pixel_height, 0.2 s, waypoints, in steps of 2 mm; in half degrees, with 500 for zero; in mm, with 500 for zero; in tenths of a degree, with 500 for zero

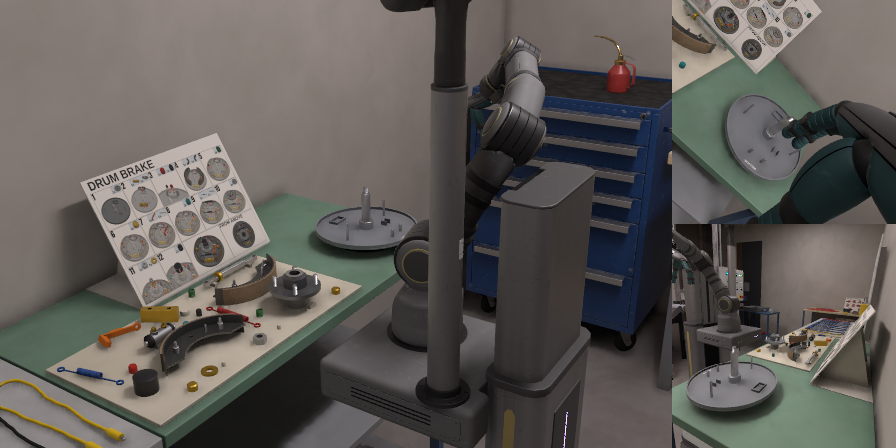R 258 515 1668, 0 100 0, -81 0 58, 81, tips 13 -10 103, 20 89 104, 5 90 105. Base. Camera 1689, -1 38 92, 100 3 0

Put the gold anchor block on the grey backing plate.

R461143586500501500500t500502500i500497500m500499500 B500500500
